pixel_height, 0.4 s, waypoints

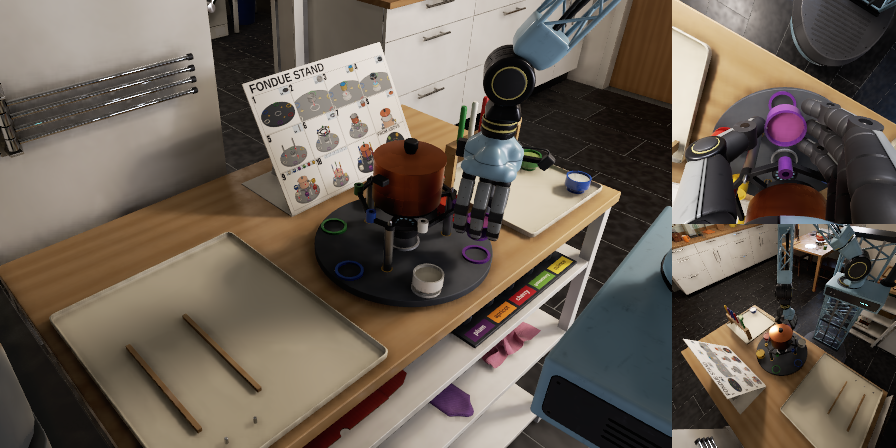R 277 620 910, -2 100 -3, -39 -3 -92, 51, tips 0 -36 176, 30 31 178, 0 38 179, -30 31 178. Camera 727, 0 57 82, 100 0 0

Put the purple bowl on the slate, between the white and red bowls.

R480221098500501500485t500505499i500500500m500492499r500500500
